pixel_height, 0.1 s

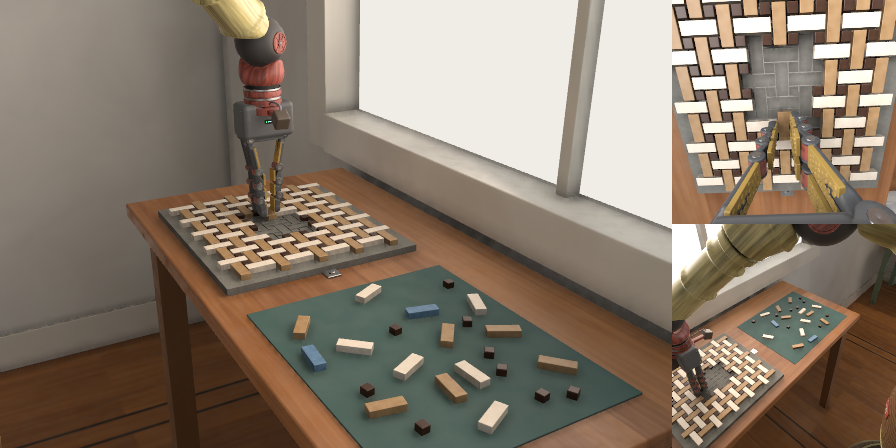R -124 431 1171, 0 100 0, -88 0 -48, 16. Camera 469, 0 38 93, 100 0 0

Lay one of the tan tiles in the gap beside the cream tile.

R266201039500500500514
